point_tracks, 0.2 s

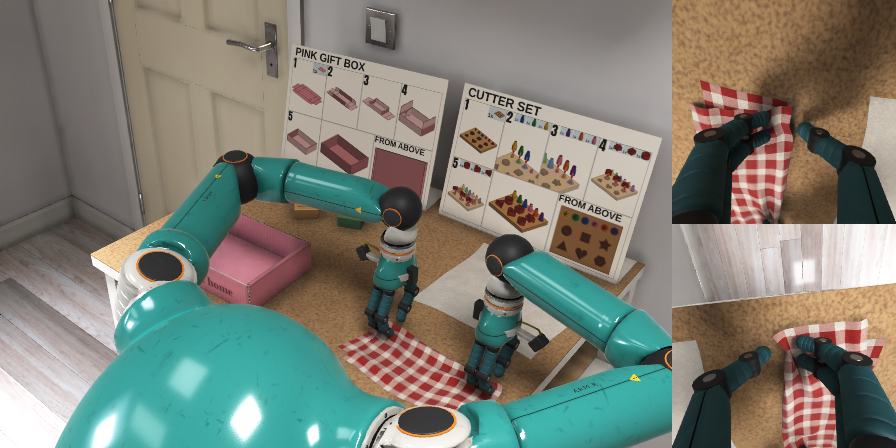R 255 250 1250, -1 85 52, -68 38 -62, 27, tips 0 -23 145, 12 21 146, -12 21 147. L 102 173 1368, -1 85 53, 68 -38 63, 29, tips 0 23 145, 12 -23 146, -12 -22 146. Base. Camera 897, 0 -85 -53
0: (499.6, 318.0, 1.187)
1: (498.4, 368.4, 1.265)
2: (482.4, 382.8, 1.235)
3: (0.000, -0.023, 0.145)
4: (0.012, 0.021, 0.146)
5: (-0.012, 0.021, 0.147)
10: (395.5, 264.7, 1.305)
11: (400.5, 313.3, 1.383)
12: (383.3, 325.9, 1.353)
13: (0.000, 0.023, 0.145)
14: (0.012, -0.023, 0.146)
15: (-0.012, -0.022, 0.146)
base: (0.000, 0.000, 0.000)

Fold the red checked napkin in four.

0: (499.5, 318.0, 1.187)
1: (498.5, 368.1, 1.265)
2: (482.1, 382.9, 1.235)
3: (0.000, -0.024, 0.145)
4: (0.012, 0.022, 0.146)
5: (-0.012, 0.022, 0.147)
10: (396.1, 264.2, 1.306)
11: (401.0, 312.8, 1.385)
12: (383.9, 325.2, 1.354)
